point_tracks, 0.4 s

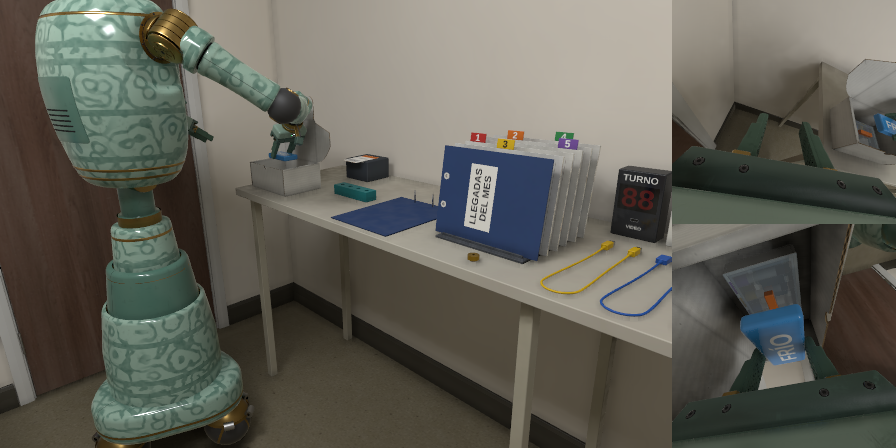R -190 -247 1751, -33 64 70, -79 22 -57, 54. L -492 -327 1906, 70 37 60, 64 4 -77, 45. Base. Camera 437, -5 -95 -32
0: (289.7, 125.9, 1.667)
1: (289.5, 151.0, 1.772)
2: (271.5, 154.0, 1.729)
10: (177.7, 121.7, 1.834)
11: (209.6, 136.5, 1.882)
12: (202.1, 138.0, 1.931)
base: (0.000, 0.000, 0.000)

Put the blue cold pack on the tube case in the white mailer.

0: (291.7, 137.2, 1.686)
1: (290.2, 161.6, 1.788)
2: (274.8, 164.3, 1.751)
10: (177.7, 121.7, 1.834)
11: (209.6, 136.5, 1.881)
12: (202.2, 138.0, 1.931)
